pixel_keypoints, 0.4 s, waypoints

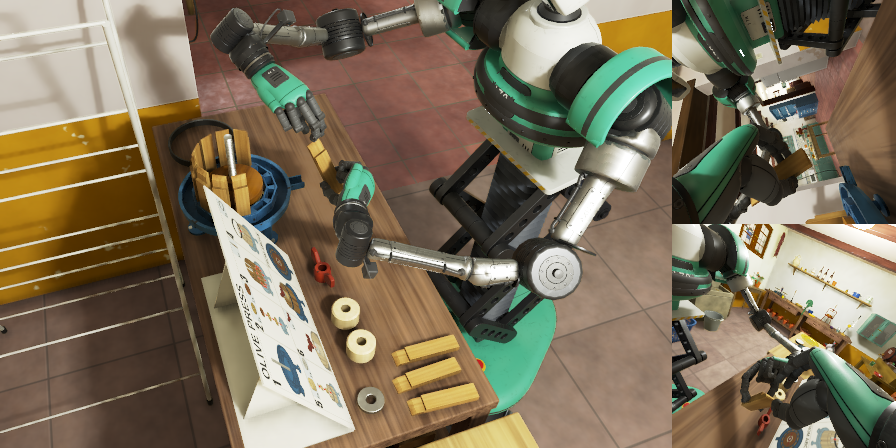R -48 -174 1144, 33 72 61, 58 35 -74, 22, tips 15 28 124, 24 66 125, 6 66 125, -10 40 66, -21 39 60. L -5 -87 1210, -59 -35 73, -73 60 -31, 24, tips 16 -27 124, 23 -66 125, 7 -65 125, -10 -42 56, -22 -42 51. Base. Camera 1018, 2 -67 -74

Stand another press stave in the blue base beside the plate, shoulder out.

R455311526474385524487393525t499501500i500499500m500499500r500500500l500500499 L535461500491439502502425498t500491498i499504499m500505498r500500500l501501501 B500500500
